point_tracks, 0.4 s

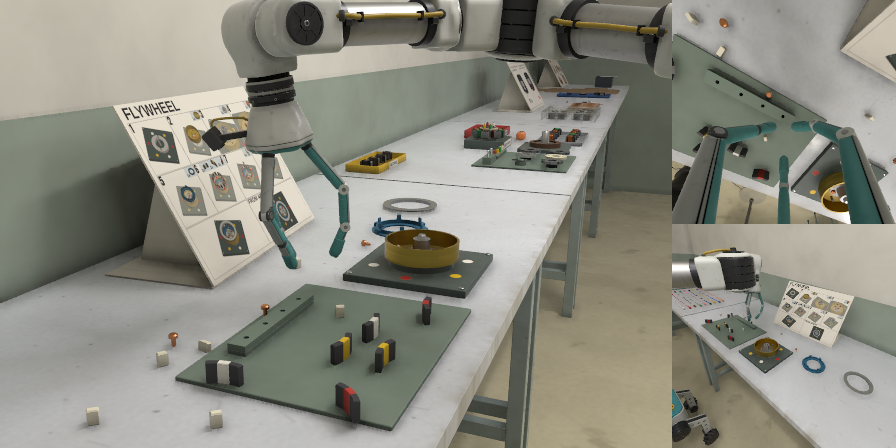R -49 41 919, 14 95 28, 40 -32 86, 45, tips 0 -20 199, 17 10 200, -40 23 200. Base. Camera 356, 0 -96 -26
0: (283.0, 165.8, 0.886)
1: (286.7, 262.5, 0.892)
2: (308.5, 245.3, 0.947)
3: (0.000, -0.020, 0.199)
4: (0.017, 0.010, 0.200)
5: (-0.040, 0.023, 0.200)
base: (0.000, 0.000, 0.000)

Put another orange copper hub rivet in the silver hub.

0: (256.6, 185.1, 0.870)
1: (254.0, 283.4, 0.875)
2: (289.1, 267.1, 0.922)
3: (0.000, -0.019, 0.199)
